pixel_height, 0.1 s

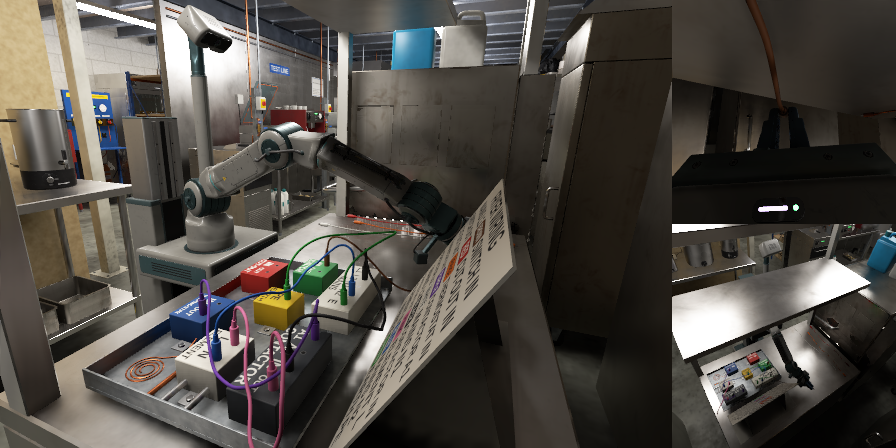R 344 298 740, 78 62 10, -21 10 97, 11. Base. Camera 356, 0 28 96, 100 -1 0

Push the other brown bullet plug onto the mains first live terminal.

R483252081485498510489 B500500500
